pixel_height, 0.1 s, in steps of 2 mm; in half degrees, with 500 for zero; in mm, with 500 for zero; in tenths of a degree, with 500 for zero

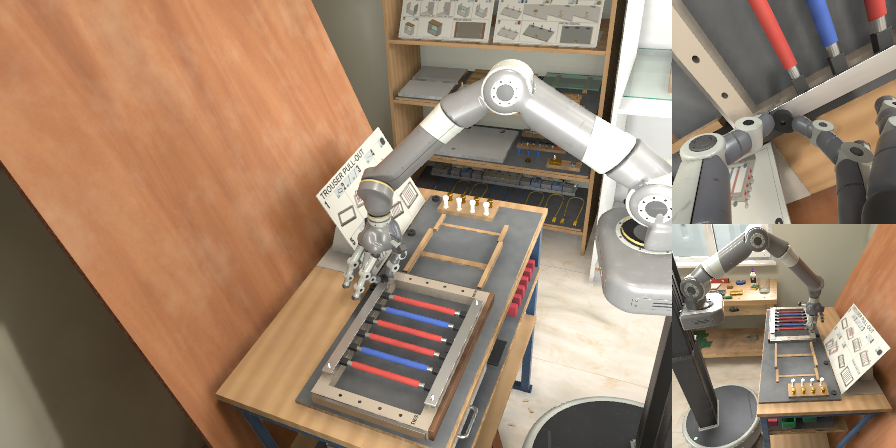R -11 1112 1319, -3 100 -2, -86 -4 -51, 19, tips 0 -23 175, 30 105 172, 0 19 177, -30 97 175. Base. Camera 2060, -7 58 81, 99 12 0

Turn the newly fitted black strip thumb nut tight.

R381273474500552500485t500509497i500496502m500487495r500498501 B500500500
